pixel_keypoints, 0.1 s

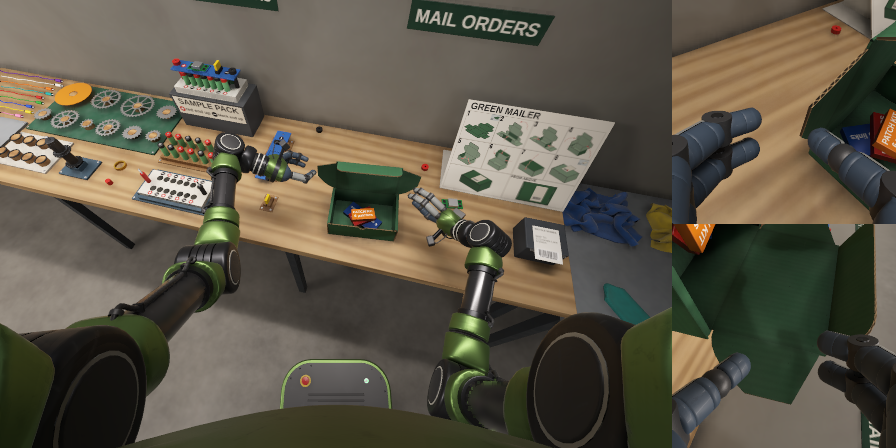R 233 -71 865, -65 -60 46, -29 -36 -88, 46, tips 0 -32 145, 12 31 146, -12 31 146. L -89 -173 912, 68 -16 72, 58 72 -39, 32, tips 0 25 146, 12 -24 146, -12 -24 146. Base. Head 0 60. Camera 878, 0 -50 -87

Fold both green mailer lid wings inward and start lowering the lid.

R616494484581470497588442504t500500500i500500500m500500500 L438415500t500500500i500500500m500500500 B500500500
